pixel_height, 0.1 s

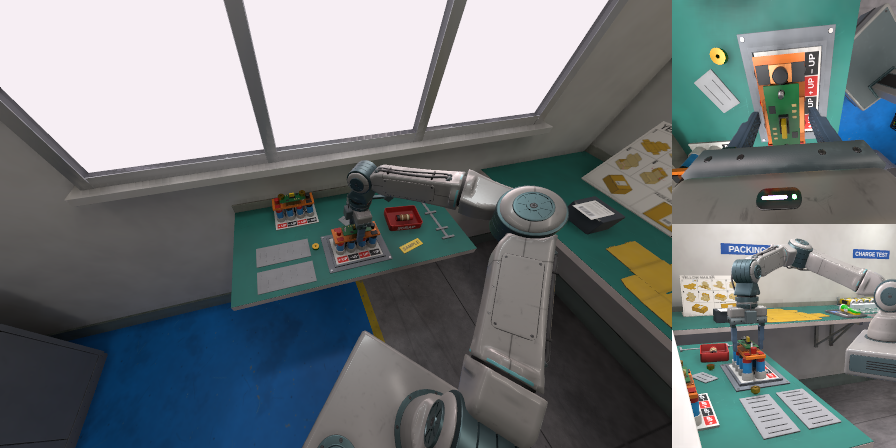R 69 601 481, -2 100 -1, 25 0 -97, 70. Base. Head 32 50. Camera 694, 0 76 65, 100 0 0

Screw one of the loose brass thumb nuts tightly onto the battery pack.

R354224121501497500500 B500500500
